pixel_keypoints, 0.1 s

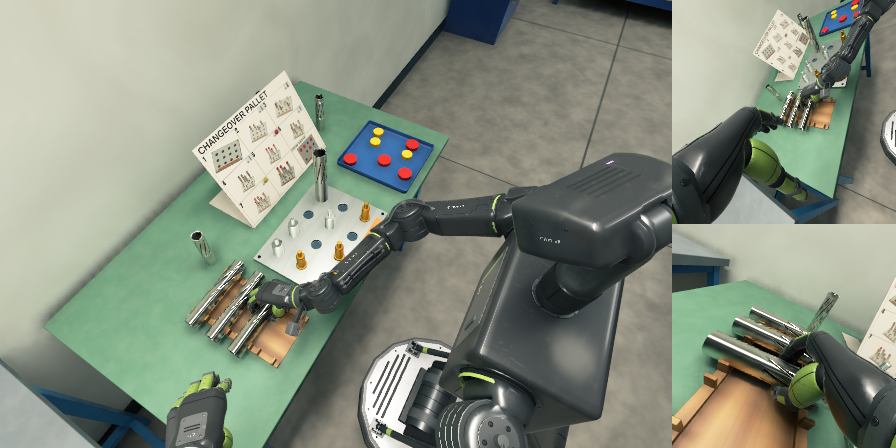R -194 237 980, -38 62 69, -83 -55 4, 33, tips 15 23 124, 24 71 125, 6 70 125, -10 42 59, -21 39 54. L -168 306 566, 0 55 84, 25 81 -53, 96, tips 15 12 123, 21 -106 124, 4 -106 125, -13 -107 122, -28 -104 102. Base. Camera 977, 0 -56 -83

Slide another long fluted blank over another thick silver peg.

R438597497432636497420625497t504534488i498482495m500483494r499500498l500501498 L367782500394857500387737500 B500500500
